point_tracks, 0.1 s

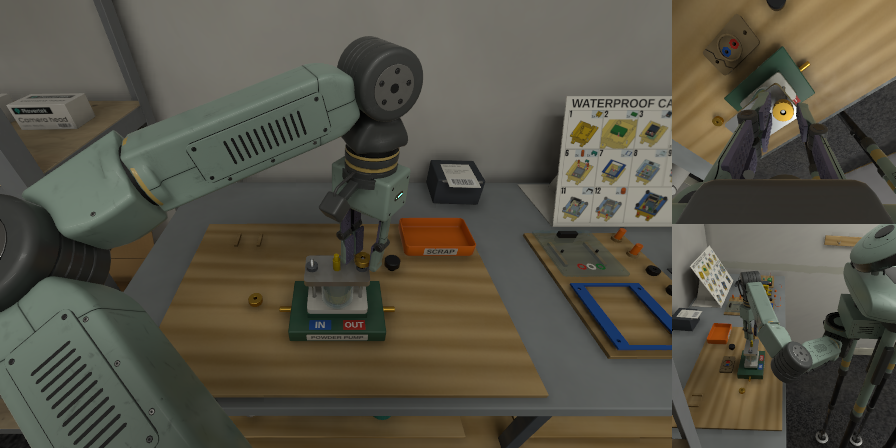R 42 43 478, 0 78 63, 78 39 -48, 30. Base. Head 0 39. Camera 1357, 0 -78 -63
0: (368.3, 183.6, 0.402)
1: (349.6, 245.0, 0.490)
2: (376.9, 259.5, 0.466)
base: (0.000, 0.000, 0.000)
head: (-0.001, 0.681)

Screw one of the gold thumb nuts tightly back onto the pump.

0: (368.5, 179.2, 0.399)
1: (343.9, 247.1, 0.477)
2: (382.4, 251.0, 0.471)
